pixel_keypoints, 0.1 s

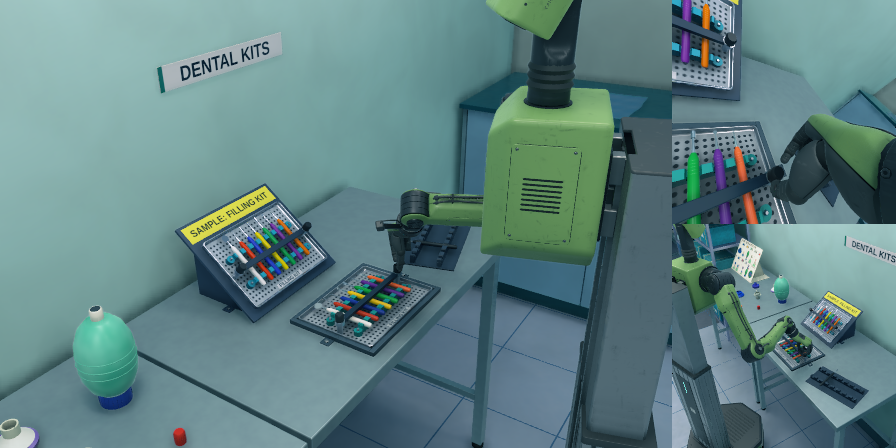R 154 94 1685, 4 89 45, -14 -44 88, 15, tips 15 26 124, 15 68 125, 6 43 74, -10 40 66. Base. Camera 917, -4 -89 -45

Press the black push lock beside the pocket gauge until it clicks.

R560486498562556497558544501t500500500i500499500m500500500r500500500
